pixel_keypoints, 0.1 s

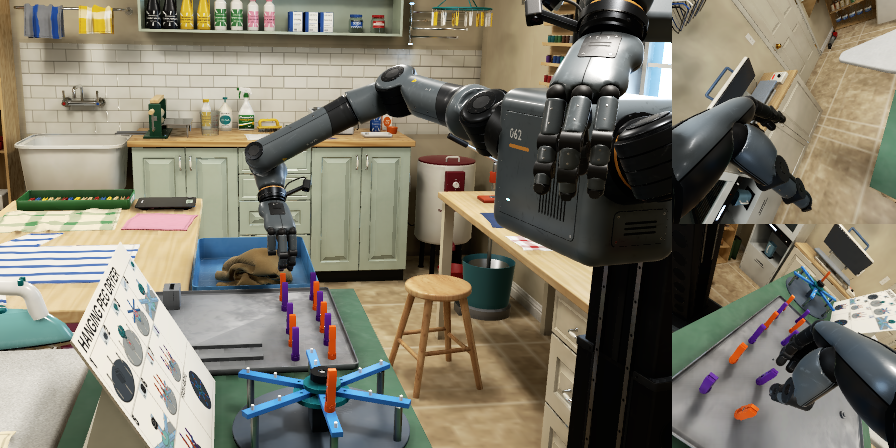R -115 84 1680, -2 97 23, 25 23 -94, 27, tips 17 25 123, 25 68 125, 6 69 124, -13 40 67. L 226 -51 729, -1 97 25, 47 -21 86, 96, tips 17 13 122, 29 -106 123, 6 -107 125, -18 -107 121. Base. Camera 605, 2 -97 -24

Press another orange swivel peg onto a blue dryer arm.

R447482521445554522448563522t500500500i500500500m500500500r500500499 L742231499 B500500500
